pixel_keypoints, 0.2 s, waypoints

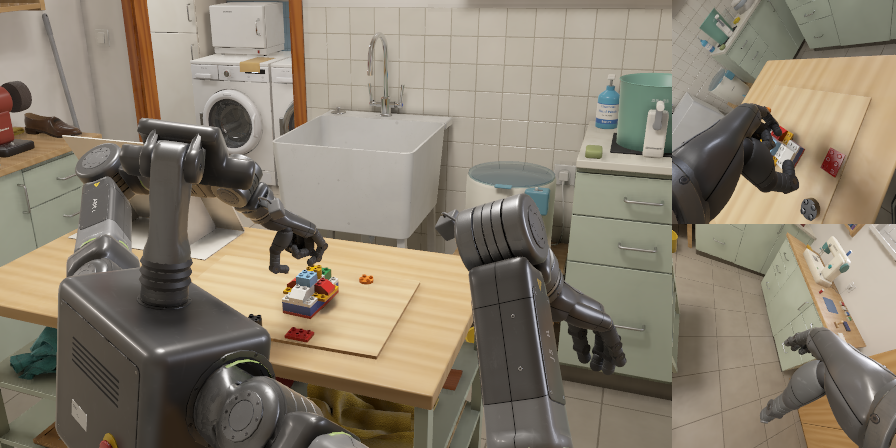R 246 167 804, 2 93 37, 87 -20 45, 96, tips 15 -12 123, 21 106 124, 4 106 125, -13 107 122, -28 104 102. L -70 87 1324, 2 93 37, -83 22 -51, 25, tips 16 -18 107, 17 -72 108, 6 -43 74, -10 -40 66, -22 -39 59. Base. Camera 687, -3 -93 -36

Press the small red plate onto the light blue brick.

R723575501 L456507479454604476464590484t501498499i500502500m499500500r500500499l500499500 B500500500
